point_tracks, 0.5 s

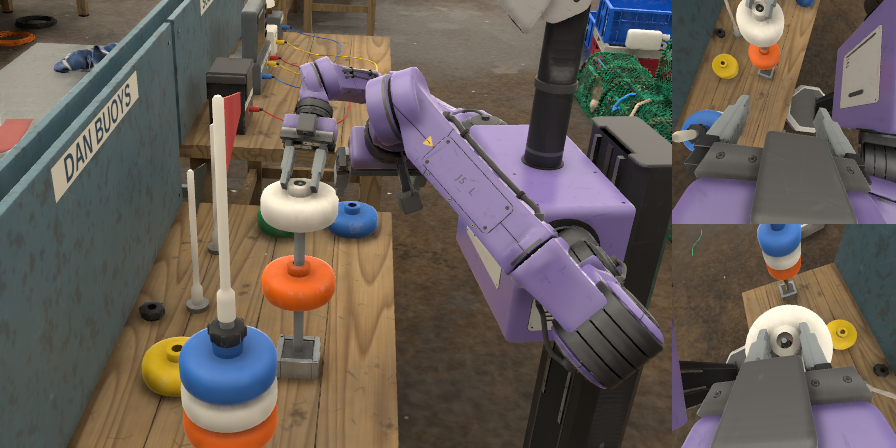R -64 -74 1398, -17 92 -35, -98 -12 15, 43. L 58 -56 1098, -8 38 92, 100 -1 9, 94. Base. Camera 1027, 3 -87 -48
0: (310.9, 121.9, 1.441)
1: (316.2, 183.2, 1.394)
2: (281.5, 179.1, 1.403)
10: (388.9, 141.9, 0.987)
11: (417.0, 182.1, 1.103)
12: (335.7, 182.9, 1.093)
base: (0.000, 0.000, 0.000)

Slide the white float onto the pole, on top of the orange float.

0: (310.2, 169.8, 1.488)
1: (312.7, 230.3, 1.442)
2: (284.5, 226.8, 1.449)
10: (388.9, 141.8, 0.987)
11: (417.0, 182.0, 1.103)
12: (335.7, 182.8, 1.093)
